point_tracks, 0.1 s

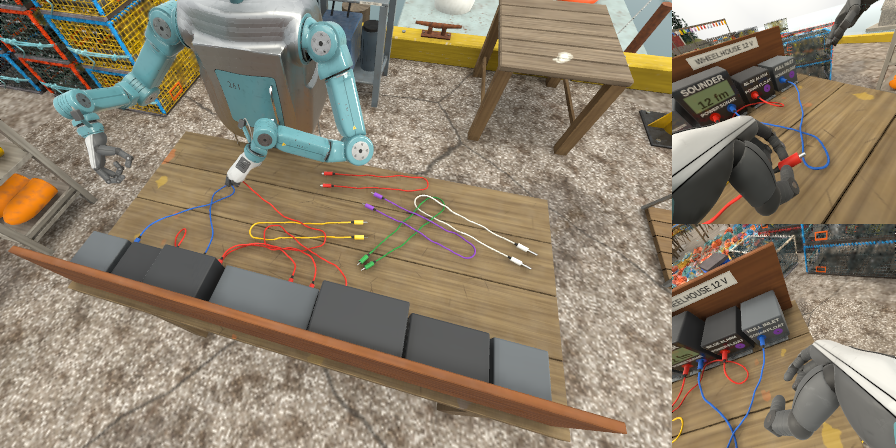R -633 -156 918, 81 46 35, -54 82 18, 15, tips 17 26 107, 17 68 108, 6 43 75. L -324 -149 1003, -27 19 94, 56 -77 32, 1, tips 18 -34 106, 21 -57 108, 7 -45 63. Base. Camera 1672, -3 -51 -86
0: (85.3, 150.7, 0.876)
1: (131.0, 167.3, 0.915)
2: (126.3, 176.8, 0.922)
3: (0.017, 0.026, 0.107)
4: (0.017, 0.068, 0.108)
5: (0.006, 0.043, 0.075)
10: (236.8, 165.1, 0.890)
11: (240.3, 176.3, 1.007)
12: (236.1, 180.8, 1.000)
13: (0.018, -0.034, 0.106)
14: (0.021, -0.057, 0.108)
15: (0.007, -0.045, 0.063)
base: (0.000, 0.000, 0.000)

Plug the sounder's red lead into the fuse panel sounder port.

3: (0.017, 0.026, 0.106)
10: (239.5, 169.1, 0.864)
11: (240.3, 181.3, 0.978)
12: (237.8, 186.6, 0.971)
13: (0.021, -0.051, 0.096)
14: (0.023, -0.041, 0.096)
15: (0.007, -0.045, 0.062)
